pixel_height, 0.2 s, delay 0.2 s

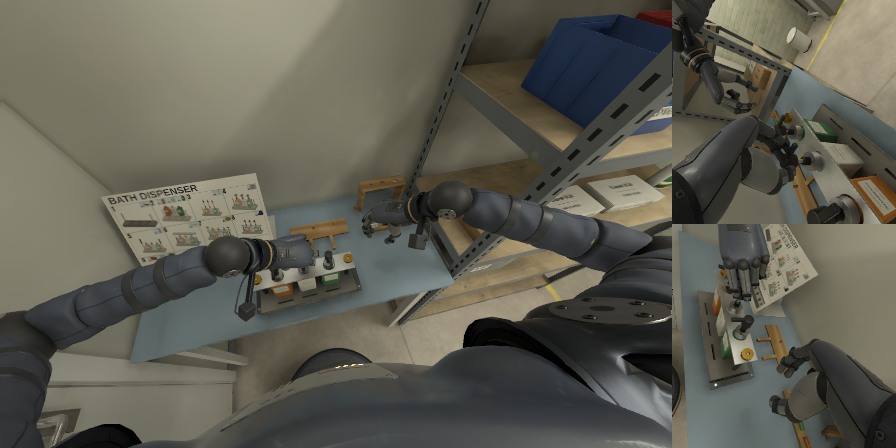R 116 512 320, 0 100 0, -85 0 53, 34, tips 15 22 124, 24 71 126, 7 71 125, -10 40 66, -22 39 60. L -91 537 262, -3 91 42, -99 3 -12, 13, tips 15 -31 124, 24 -60 125, 5 -59 125, -11 -43 56, -22 -42 51. Base. Camera 729, 0 82 58, 100 0 0

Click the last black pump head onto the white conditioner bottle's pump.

R378235217t500500500i500500500r500500500l500500499 L301260182500500500487t503474490i498513495m500512494r501500500l500500500 B500500500
